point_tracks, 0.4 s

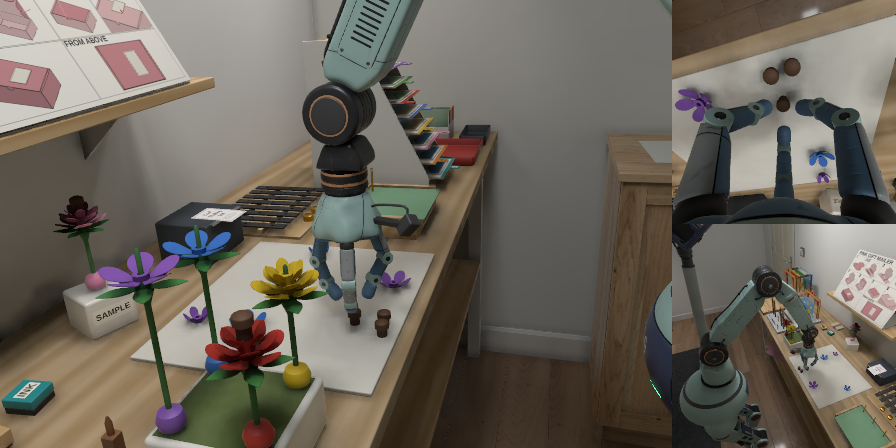R 22 95 824, 7 93 36, -89 22 -40, 32, tips 0 -24 146, 21 12 146, -21 12 146. Base. Camera 1236, -7 -93 -36
0: (345.5, 210.3, 0.781)
1: (367.2, 287.9, 0.834)
2: (333.9, 297.9, 0.813)
3: (0.000, -0.024, 0.146)
4: (0.021, 0.012, 0.146)
5: (-0.021, 0.012, 0.146)
base: (0.000, 0.000, 0.000)

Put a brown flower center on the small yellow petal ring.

0: (348.1, 224.8, 0.788)
1: (369.6, 300.8, 0.841)
2: (336.5, 311.1, 0.821)
3: (0.000, -0.025, 0.146)
